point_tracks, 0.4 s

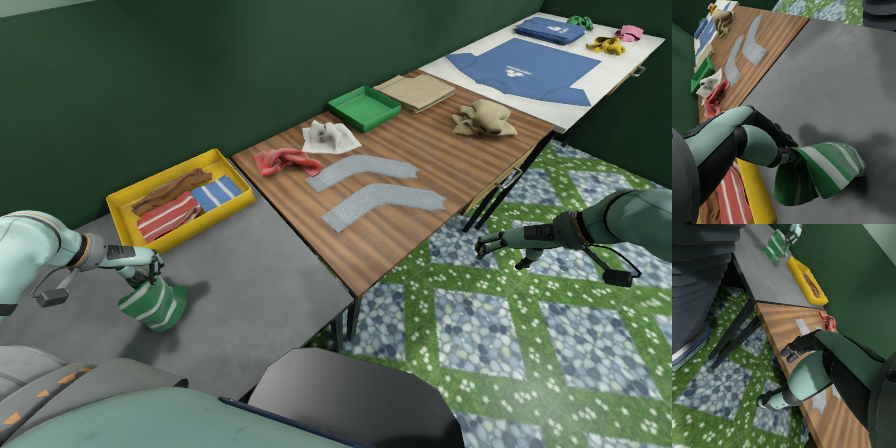R 338 73 503, 3 58 81, -92 -30 25, 61, tips 13 3 105, 18 77 106, 4 77 105. L -395 118 520, -16 69 70, -76 37 -54, 0, tips 10 -32 105, 19 -41 105, 3 -43 106. Base. Head 14 49. Camera 1382, -3 -58 -81
0: (536.4, 224.9, 0.406)
1: (521.3, 265.3, 0.493)
2: (478.3, 252.2, 0.513)
3: (0.013, 0.003, 0.105)
4: (0.018, 0.077, 0.106)
5: (0.004, 0.077, 0.105)
10: (124.2, 242.5, 0.436)
11: (143.8, 280.7, 0.515)
12: (154.7, 276.1, 0.526)
13: (0.010, -0.032, 0.105)
14: (0.019, -0.041, 0.105)
15: (0.003, -0.043, 0.106)
base: (0.000, 0.000, 0.000)
head: (0.250, 0.848)

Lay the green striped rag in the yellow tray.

0: (536.4, 225.0, 0.406)
1: (521.3, 265.3, 0.493)
2: (478.2, 252.2, 0.513)
4: (0.018, 0.076, 0.106)
10: (146.0, 240.3, 0.461)
11: (160.4, 277.5, 0.539)
12: (170.6, 273.2, 0.550)
13: (0.015, -0.055, 0.096)
14: (0.016, -0.028, 0.099)
15: (0.004, -0.035, 0.102)
head: (0.248, 0.848)
